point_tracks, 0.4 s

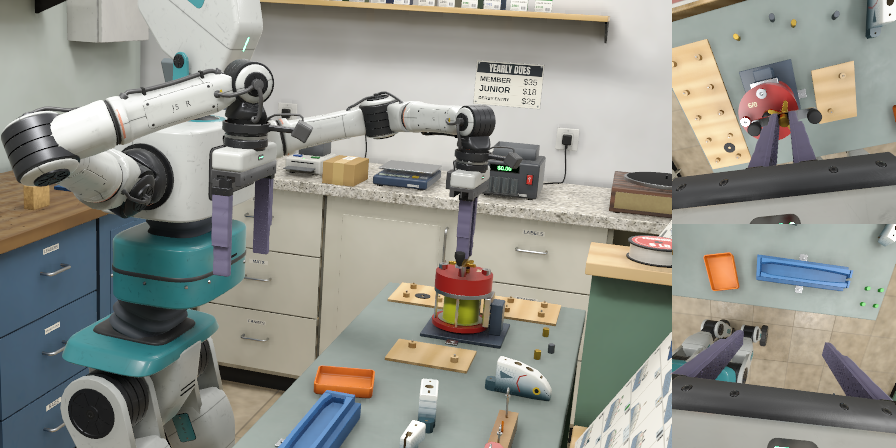R -140 48 1409, -5 97 23, -33 20 -92, 128. L 255 54 1874, -5 97 23, -38 20 -90, 17. Base. Camera 654, 5 -97 -23
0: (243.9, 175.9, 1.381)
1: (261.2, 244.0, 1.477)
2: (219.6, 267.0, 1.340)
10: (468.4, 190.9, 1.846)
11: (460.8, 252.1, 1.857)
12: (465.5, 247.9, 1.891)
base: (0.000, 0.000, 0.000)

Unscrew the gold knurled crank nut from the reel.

0: (243.9, 176.0, 1.381)
1: (261.2, 244.0, 1.477)
2: (219.6, 267.1, 1.340)
10: (468.1, 190.9, 1.845)
11: (466.8, 251.8, 1.862)
12: (458.9, 248.2, 1.886)
